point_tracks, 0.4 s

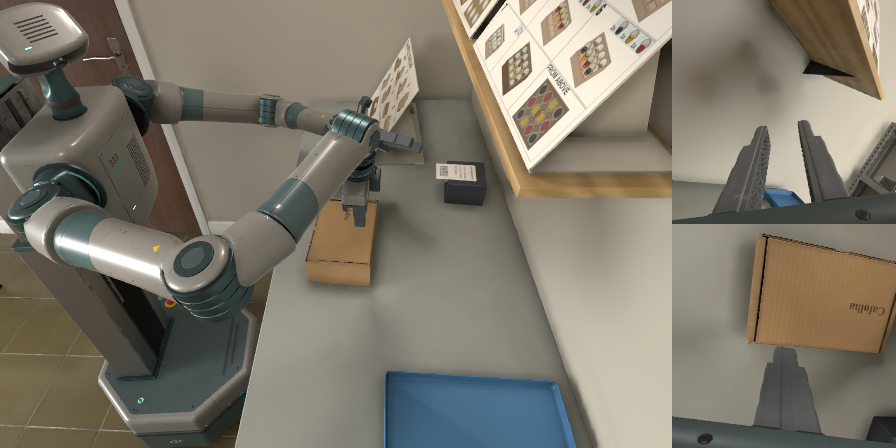R 53 -8 940, 8 57 82, 13 -82 56, 0. L 186 -192 1025, 65 31 -69, -67 -19 -72, 30. Base. Camera 845, -5 -72 -69
0: (357.1, 184.7, 0.841)
1: (358.5, 223.1, 0.934)
2: (359.4, 215.7, 0.945)
10: (376.1, 135.6, 1.108)
11: (406.1, 140.3, 1.007)
12: (417.3, 147.0, 1.043)
base: (0.000, 0.000, 0.000)

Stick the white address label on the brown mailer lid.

10: (384.1, 134.7, 1.148)
11: (425.1, 129.5, 1.070)
12: (429.0, 141.7, 1.110)
